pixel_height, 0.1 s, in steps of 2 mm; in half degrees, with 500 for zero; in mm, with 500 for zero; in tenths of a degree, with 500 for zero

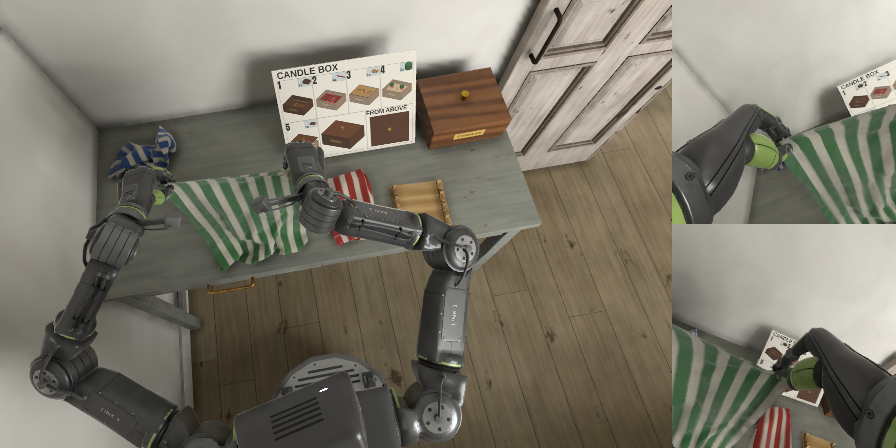R -113 824 460, -27 89 36, -7 -39 92, 0, tips 12 41 125, 24 47 125, 9 54 125, -10 43 56, -22 42 51. L -373 822 412, 14 90 42, 24 38 -89, 0, tips 16 -43 122, 24 -55 124, 6 -53 123, -10 -43 56, -22 -42 51. Base. Camera 2052, -2 93 36, 100 2 0

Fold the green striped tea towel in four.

R289161606500500500500t505528488i496489495m496487493r500500500l501499501 L170181607500500500500t502481491i498509496m499509495r500500500l500500500 B500500500
